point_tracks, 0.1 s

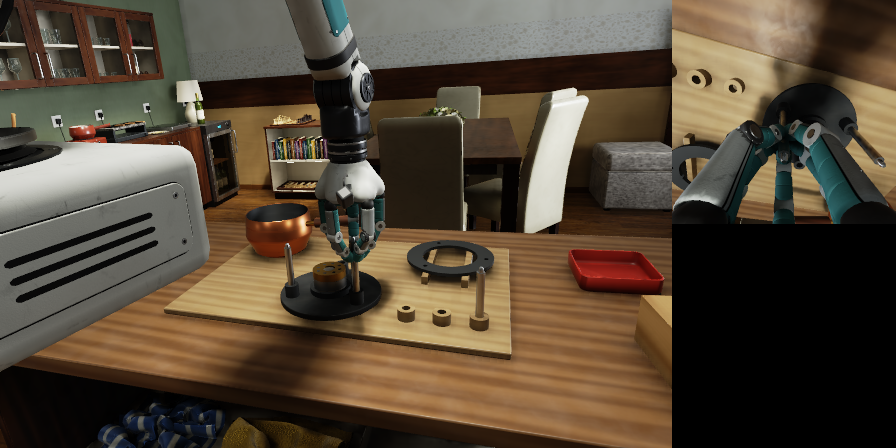R 28 44 728, 7 94 32, -52 -24 82, 6, tips 0 -10 146, 10 -3 147, 6 9 147, -7 10 147, -11 -3 146. Base. Camera 393, -7 -94 -32
0: (348.0, 177.4, 0.689)
1: (357.0, 252.7, 0.717)
2: (348.0, 247.9, 0.738)
3: (0.000, -0.010, 0.146)
4: (0.010, -0.003, 0.147)
5: (0.006, 0.009, 0.147)
6: (-0.007, 0.010, 0.147)
7: (-0.011, -0.003, 0.146)
base: (0.000, 0.000, 0.000)

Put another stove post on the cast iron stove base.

0: (348.2, 180.6, 0.690)
1: (356.9, 255.3, 0.719)
2: (348.7, 250.8, 0.739)
3: (0.000, 0.006, 0.136)
4: (-0.013, 0.004, 0.131)
5: (-0.007, -0.009, 0.131)
6: (0.007, -0.010, 0.131)
7: (0.011, 0.004, 0.131)
